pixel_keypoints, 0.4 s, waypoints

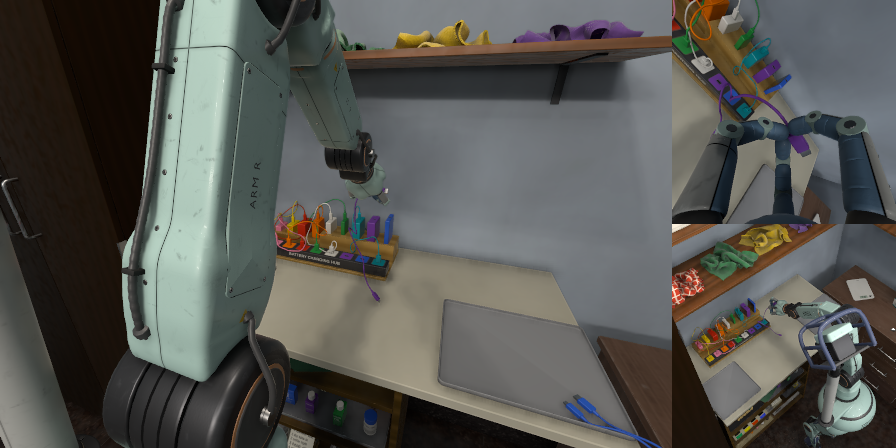R 98 -81 802, 29 22 93, 92 -31 -22, 4, tips 0 -3 132, 13 6 133, -11 5 132. Base. Camera 551, 0 -92 -40

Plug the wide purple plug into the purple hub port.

R507440539513452538519454539t500503498i494498497m505499497 B500500500
